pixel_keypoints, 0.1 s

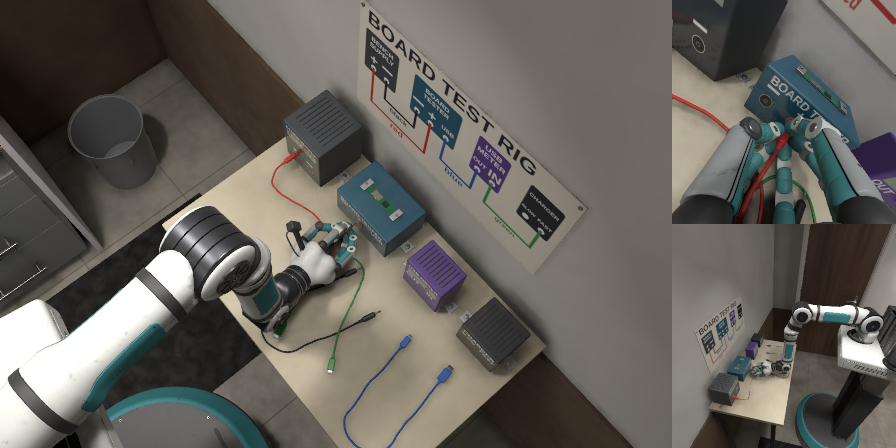R 19 19 1431, 60 -56 57, 68 73 1, 7, tips 0 -13 146, 14 -5 147, 7 8 145, -5 8 145, -10 -3 145. Base. Camera 1369, -1 -39 -92

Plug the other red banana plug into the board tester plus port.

R474561501507505501512515501t500510494i484506490m491489492r508488492l512504492 B500500500
